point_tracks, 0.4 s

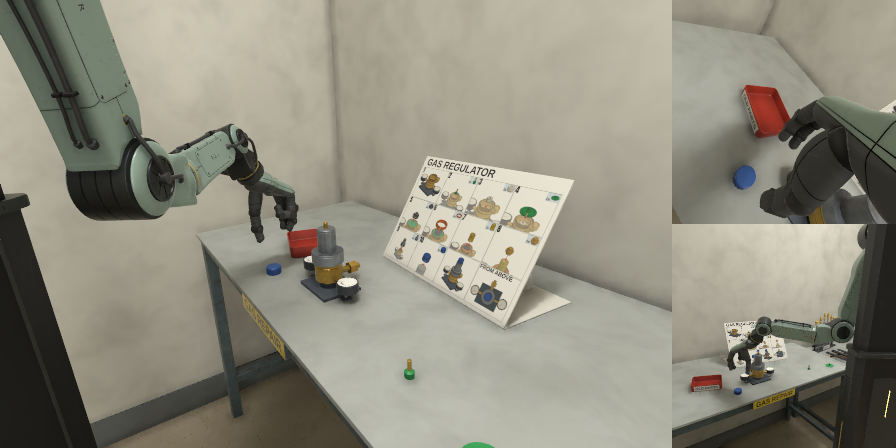R -158 14 989, 6 95 32, 58 -29 76, 74, tips 19 10 149, 31 104 150, 9 103 150, -14 48 78. Base. Camera 1235, -6 -95 -31
0: (267.3, 182.1, 0.951)
1: (259.0, 234.2, 0.953)
2: (285.2, 223.1, 1.025)
3: (0.019, 0.010, 0.149)
4: (0.031, 0.104, 0.150)
5: (0.009, 0.103, 0.150)
6: (-0.014, 0.048, 0.078)
base: (0.000, 0.000, 0.000)

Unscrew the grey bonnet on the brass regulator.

0: (282.2, 158.4, 0.904)
1: (265.2, 212.0, 0.919)
2: (308.2, 204.5, 0.962)
3: (0.019, 0.002, 0.149)
4: (0.031, 0.110, 0.150)
5: (0.009, 0.111, 0.150)
6: (-0.014, 0.048, 0.080)
